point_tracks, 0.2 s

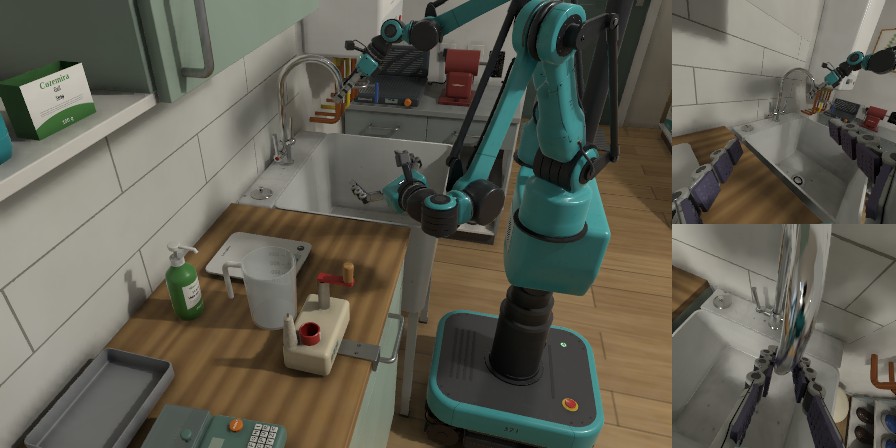R 10 -413 1609, -63 62 47, 7 -56 83, 22. L 89 -127 1153, -42 -44 80, 82 -56 12, 116. Camera 1089, -2 -83 -56
0: (362.8, 65.3, 1.552)
1: (337.8, 96.4, 1.591)
2: (338.6, 91.7, 1.626)
10: (401.2, 187.5, 1.058)
11: (397.7, 151.4, 1.162)
12: (349.7, 183.9, 1.145)

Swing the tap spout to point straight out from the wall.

0: (362.4, 69.3, 1.516)
1: (337.8, 101.5, 1.555)
2: (337.9, 97.6, 1.583)
10: (401.2, 187.6, 1.058)
11: (397.7, 151.5, 1.162)
12: (349.6, 183.9, 1.145)
